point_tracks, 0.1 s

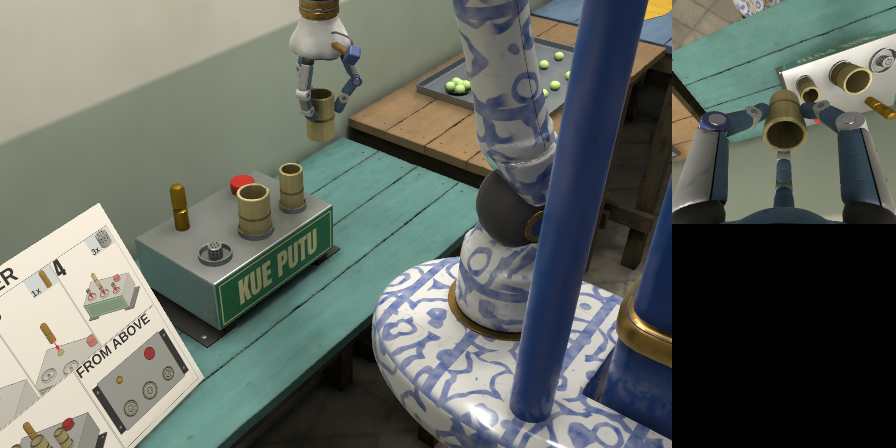R -24 -190 1204, 1 81 58, -100 3 -3, 40, tips 0 -26 146, 24 14 146, -25 15 146. Base. Camera 1573, 0 -82 -57
0: (318.6, 31.5, 1.134)
1: (338.9, 103.2, 1.205)
2: (301.3, 104.2, 1.203)
3: (0.000, -0.026, 0.146)
4: (0.024, 0.014, 0.146)
5: (-0.025, 0.015, 0.146)
base: (0.000, 0.000, 0.000)

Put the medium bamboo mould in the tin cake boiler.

0: (290.5, 39.9, 1.102)
1: (308.6, 113.2, 1.172)
2: (279.2, 114.6, 1.169)
3: (0.000, -0.013, 0.141)
4: (0.008, 0.005, 0.139)
5: (-0.009, 0.005, 0.139)
